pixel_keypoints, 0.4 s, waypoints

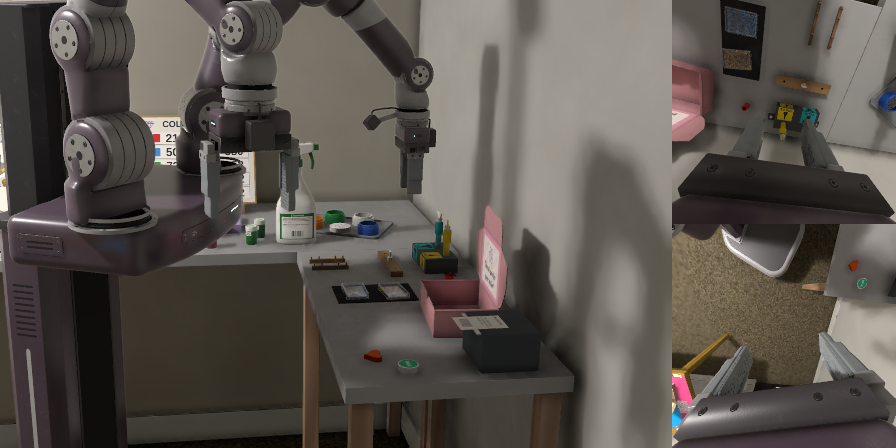R -111 -26 1137, -2 96 27, 90 -10 42, 94. L 152 -79 1770, 0 97 26, -15 -25 96, 50. Base. Camera 1288, 1 -96 -27

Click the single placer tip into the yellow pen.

R414331500 L573351498567433498575444498 B500500500
